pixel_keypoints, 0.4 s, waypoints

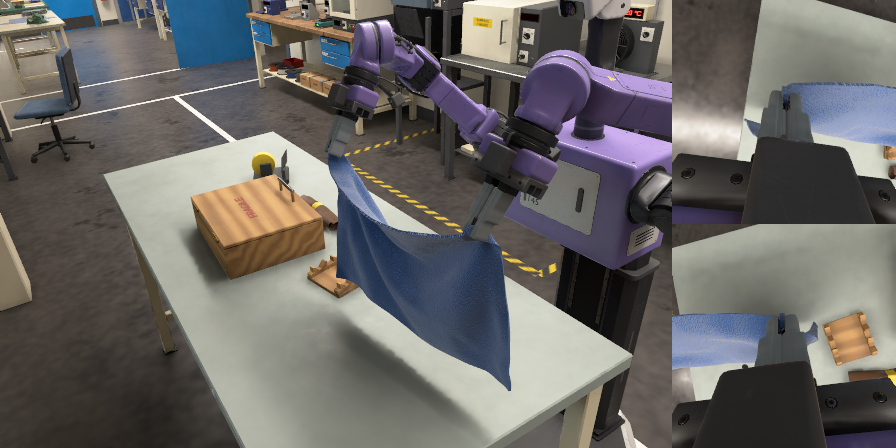R -3 -144 1032, -36 93 13, -50 -31 81, 4. L 193 7 735, -43 87 24, -51 -45 73, 5. Base. Camera 1644, -8 -87 -48

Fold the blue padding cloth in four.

R522307508503398512498394507 L687401507639513506649523511 B500500500
